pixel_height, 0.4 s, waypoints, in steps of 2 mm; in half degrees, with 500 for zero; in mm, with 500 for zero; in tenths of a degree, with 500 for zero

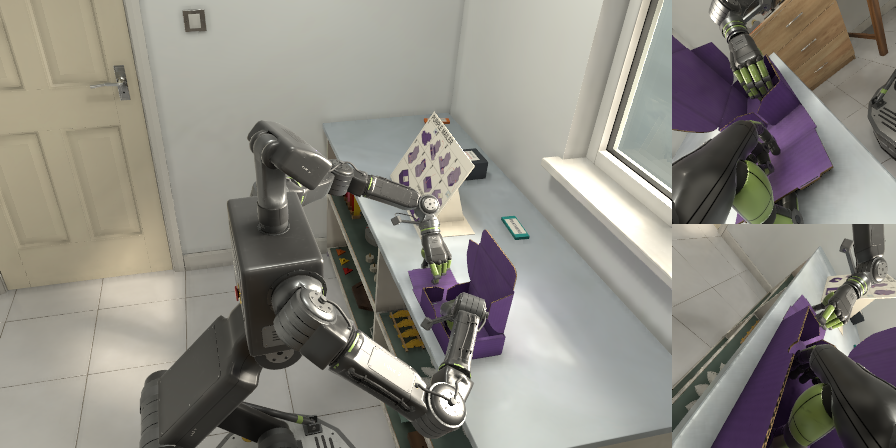R 328 1127 1135, 23 97 7, -22 -2 98, 73, tips 14 3 124, 20 90 126, 4 91 125, -13 92 121, -27 94 108. L 296 1144 1377, 2 99 -15, -21 15 97, 30, tips 16 -15 107, 16 -78 108, 6 -43 74, -10 -40 66, -21 -39 60. Base. Camera 1905, 1 56 83, 100 -1 0

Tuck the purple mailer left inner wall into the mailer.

R453335384497501501499t501500500i501501500m500500500r500500500l500500500 L429279380498500500499t500499499i500500501m500499500r500500501l501500500 B500500500
